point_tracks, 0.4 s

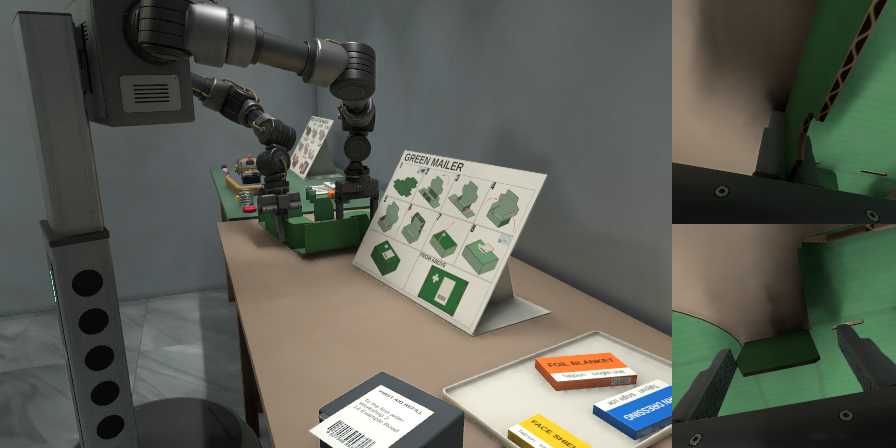R 58 -2 1405, 1 97 26, -91 12 -40, 90. L -141 37 1401, 15 99 1, 91 -14 40, 2. Base. Camera 1200, -2 -96 -26
0: (355.9, 179.1, 1.375)
1: (373.6, 219.9, 1.428)
2: (338.0, 224.7, 1.383)
10: (277.1, 193.2, 1.399)
11: (287.4, 236.0, 1.405)
12: (279.7, 237.2, 1.396)
base: (0.000, 0.000, 0.000)

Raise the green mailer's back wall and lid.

0: (350.5, 174.2, 1.364)
1: (367.9, 215.5, 1.417)
2: (333.6, 220.2, 1.375)
10: (277.2, 195.7, 1.402)
11: (286.8, 238.5, 1.408)
12: (279.9, 239.6, 1.400)
